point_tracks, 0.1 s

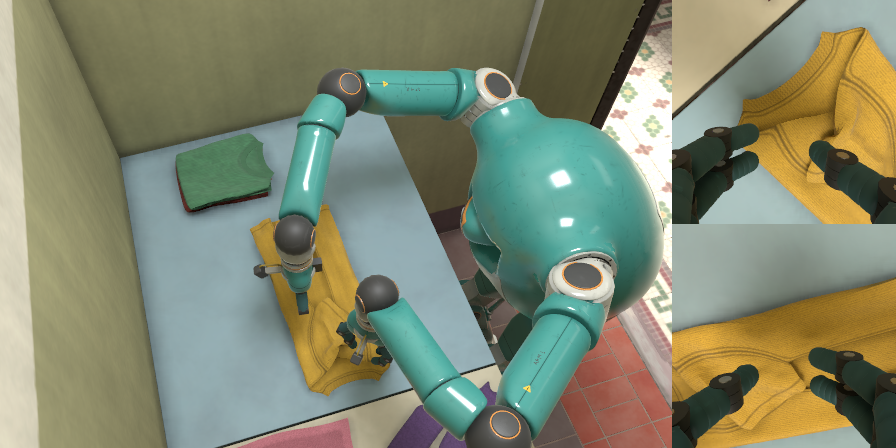R -72 146 1392, 0 54 84, -16 -83 53, 37, tips 0 -28 145, 12 26 147, -12 27 146. L 58 246 1344, -5 54 84, -90 -38 19, 37, tips 0 27 145, 12 -26 147, -12 -26 147. Base. Camera 1340, -2 -55 -84
0: (296.8, 265.9, 1.290)
1: (301.7, 306.9, 1.376)
2: (298.1, 282.1, 1.407)
3: (0.000, -0.028, 0.145)
4: (0.012, 0.026, 0.147)
5: (-0.012, 0.027, 0.146)
10: (370.0, 322.9, 1.243)
11: (351.5, 341.9, 1.350)
12: (377.7, 353.9, 1.339)
13: (0.000, 0.027, 0.145)
14: (0.012, -0.026, 0.147)
15: (-0.012, -0.026, 0.147)
base: (0.000, 0.000, 0.000)

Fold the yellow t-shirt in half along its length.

0: (300.1, 285.7, 1.270)
1: (304.7, 326.3, 1.356)
2: (301.1, 300.6, 1.387)
10: (377.7, 320.1, 1.247)
11: (359.2, 338.2, 1.355)
12: (383.5, 354.0, 1.339)
13: (0.000, 0.028, 0.146)
14: (0.012, -0.027, 0.147)
15: (-0.012, -0.027, 0.147)
